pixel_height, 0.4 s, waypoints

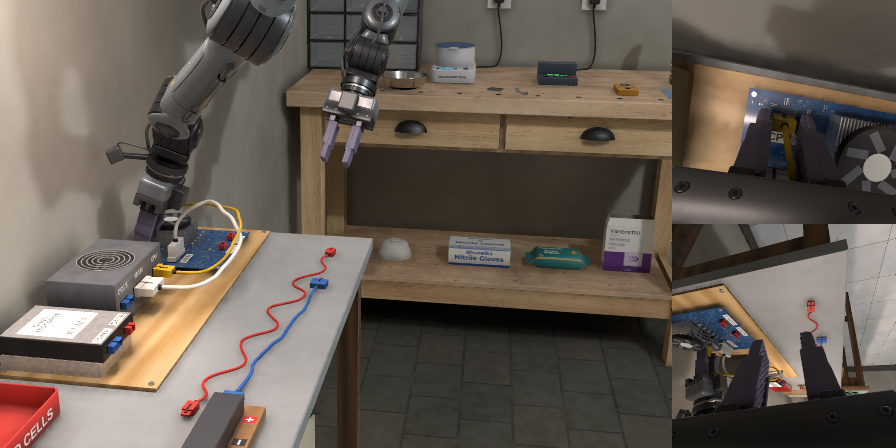R 1 418 1601, -29 81 -51, 94 15 -30, 33. L -330 521 1433, -34 94 6, 16 0 99, 27. Base. Camera 562, 0 33 95, 100 0 0

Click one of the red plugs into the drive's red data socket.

R335156144500500500495 L143236045500500500505
